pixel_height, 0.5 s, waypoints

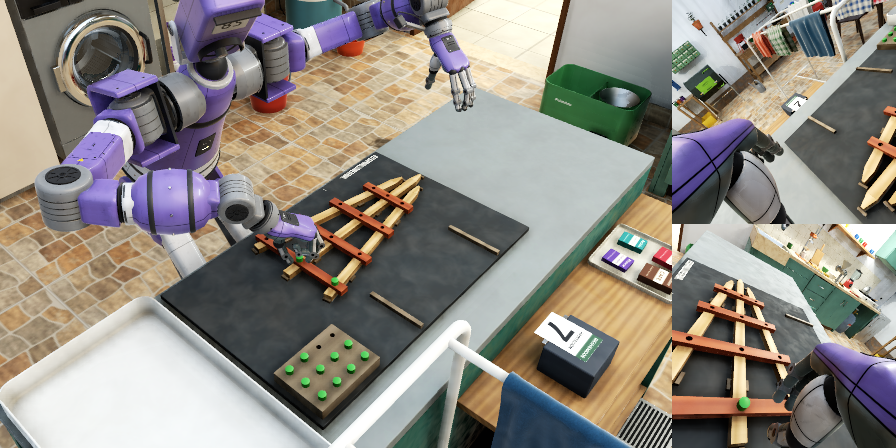R -78 922 969, 4 100 3, 96 -5 29, 22, tips 15 29 124, 24 66 126, 6 65 125, -10 40 64. L 252 777 1363, 0 100 0, -54 0 84, 96, tips 15 12 123, 21 -106 124, 4 -106 125, -13 -107 122. Base. Camera 1007, 0 65 76, 100 0 0

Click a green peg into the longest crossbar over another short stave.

R300298084499507502501t500499500i500500500m500500500r500500501 L443094229
